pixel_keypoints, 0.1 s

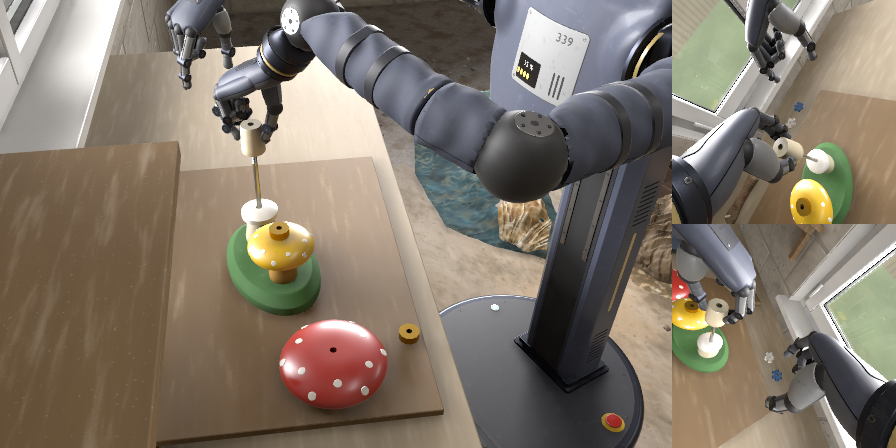R -202 -241 1104, 1 77 64, -64 49 -58, 47, tips 15 4 125, 15 90 126, 6 43 74, -10 40 66, -22 39 59. L -121 -134 1019, -1 77 63, 90 28 -32, 25, tips 16 -28 124, 23 -68 125, 5 -68 125, -10 -42 56, -22 -42 51. Base. Camera 793, -1 -77 -64

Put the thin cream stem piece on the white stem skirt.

R361160500t500499500i500501500m500500500r500500500l500500500 L412252503426369505407362501t503471489i498514496m500515494r500501501l501501501
